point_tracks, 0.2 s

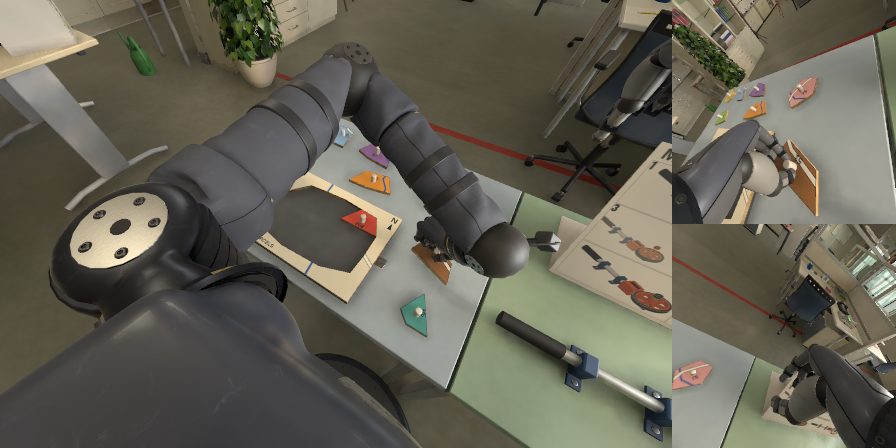R 389 -140 379, 0 57 82, 71 -58 40, 12, tips 15 28 124, 16 66 126, 6 43 74, -10 40 66, -21 39 60. L 213 58 566, 0 57 82, 9 82 -57, 3, tips 15 -33 124, 16 -58 126, 7 -44 68, -10 -40 60, -21 -40 55. Base. Head 45 55. Camera 563, 0 -57 -82
0: (701.7, 25.8, 0.281)
1: (603.2, 129.8, 0.373)
2: (609.8, 120.3, 0.386)
3: (0.015, 0.028, 0.124)
4: (0.016, 0.066, 0.126)
5: (0.006, 0.043, 0.074)
6: (-0.010, 0.040, 0.066)
7: (-0.021, 0.039, 0.060)
10: (455.6, 217.3, 0.467)
11: (436.4, 255.1, 0.559)
12: (433.2, 245.8, 0.572)
13: (0.015, -0.033, 0.124)
14: (0.016, -0.058, 0.126)
15: (0.007, -0.044, 0.068)
16: (-0.010, -0.040, 0.060)
17: (-0.021, -0.040, 0.055)
base: (0.000, 0.000, 0.000)
head: (0.789, 0.962)

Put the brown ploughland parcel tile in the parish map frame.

0: (701.5, 25.9, 0.281)
1: (602.9, 129.9, 0.373)
2: (609.6, 120.3, 0.386)
3: (0.015, 0.027, 0.125)
4: (0.015, 0.066, 0.126)
5: (0.006, 0.044, 0.074)
10: (453.1, 206.0, 0.464)
11: (432.8, 245.4, 0.557)
12: (432.3, 237.4, 0.568)
13: (0.015, -0.038, 0.123)
14: (0.016, -0.052, 0.124)
15: (0.007, -0.045, 0.066)
16: (-0.010, -0.041, 0.059)
